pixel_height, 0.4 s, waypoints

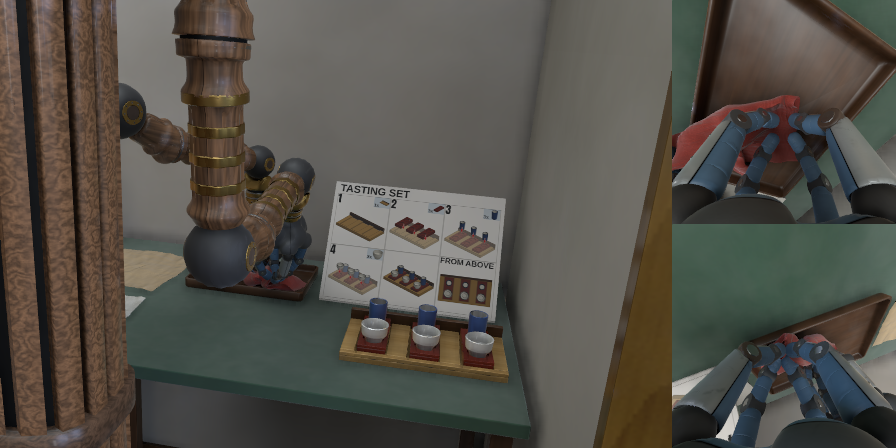R -111 553 1418, -16 93 34, -31 -37 88, 0, tips 0 -9 179, 13 3 179, -4 10 178, -13 -1 180. L -171 592 1552, 0 100 0, -88 0 48, 27, tips 0 23 179, 23 0 179, 0 -24 179, -22 0 179. Base. Camera 617, 2 28 96, 100 -6 0

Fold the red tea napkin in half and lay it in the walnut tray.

R274273064500500500500t500528480i462496469m504463471r543501467 L254269022500501501485t500492500i491500500m500508500r509500500 B500500500
